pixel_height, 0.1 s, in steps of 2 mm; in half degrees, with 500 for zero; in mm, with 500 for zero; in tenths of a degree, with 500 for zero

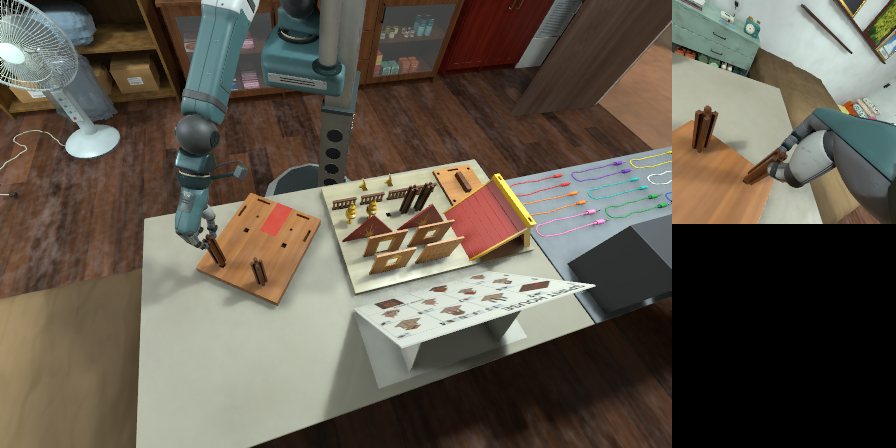R -246 624 347, 9 99 -4, -38 0 -93, 7, tips 16 30 124, 16 59 125, 7 45 64. Base. Camera 1588, 7 84 54, 100 -8 0

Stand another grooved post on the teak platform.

R207239482500500500493t501507498i501494498m500500500 B500500500
